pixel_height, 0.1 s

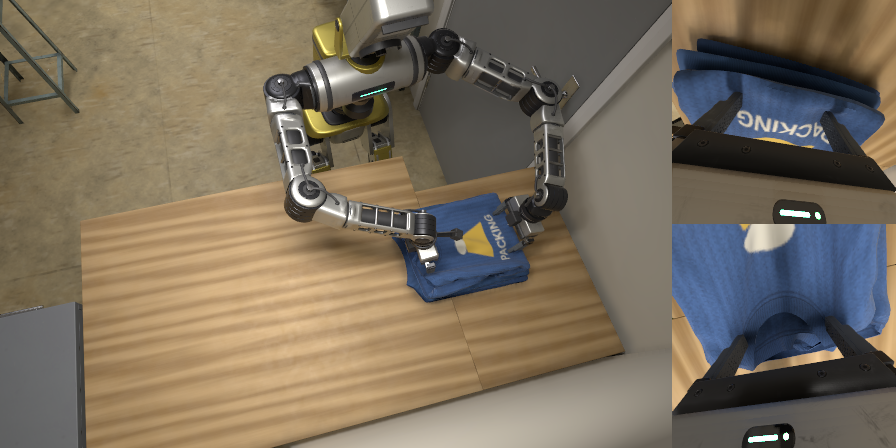R 279 1151 388, 22 97 5, 24 0 -97, 109. L 525 1161 454, -17 98 -4, 24 0 -97, 109. Base. Camera 1223, 2 93 38, 100 -3 0

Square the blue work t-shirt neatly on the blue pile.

R418250070500500501500 L504230057500500500500 B500500500
